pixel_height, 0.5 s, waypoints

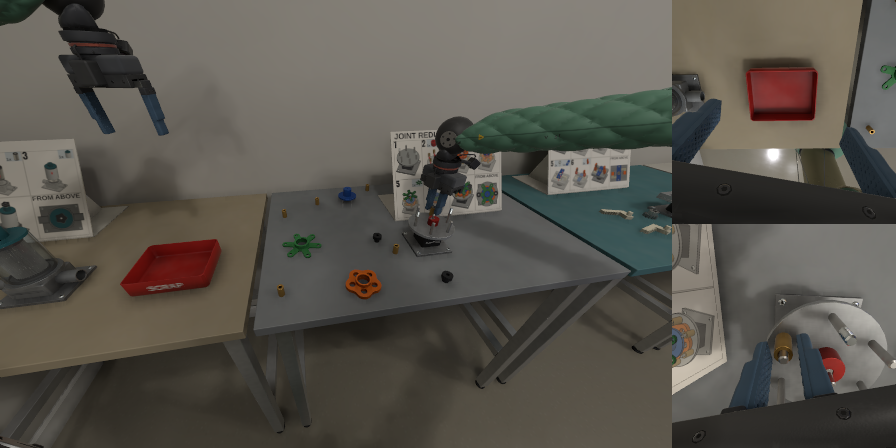R 294 353 576, 0 100 0, 43 0 -90, 24. L -420 108 494, -1 100 0, 100 1 -8, 110. Base. Camera 451, 0 58 81, 100 0 0

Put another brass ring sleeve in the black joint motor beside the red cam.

R425203131500499500510 L133127343 B500500500
